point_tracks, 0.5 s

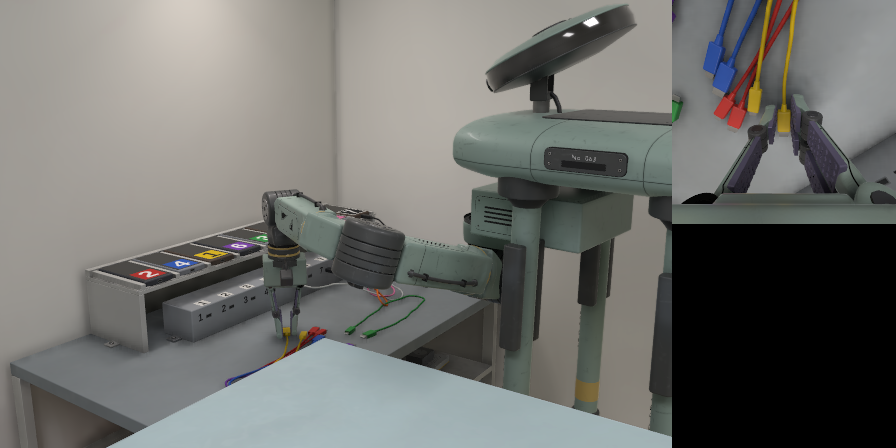R -100 207 1492, 2 97 23, -99 4 -11, 15. Base. Camera 570, -2 -97 -23
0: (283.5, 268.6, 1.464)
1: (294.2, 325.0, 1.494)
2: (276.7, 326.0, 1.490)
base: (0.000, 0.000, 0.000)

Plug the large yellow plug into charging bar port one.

0: (282.7, 258.7, 1.459)
1: (289.7, 315.7, 1.488)
2: (279.6, 316.3, 1.485)
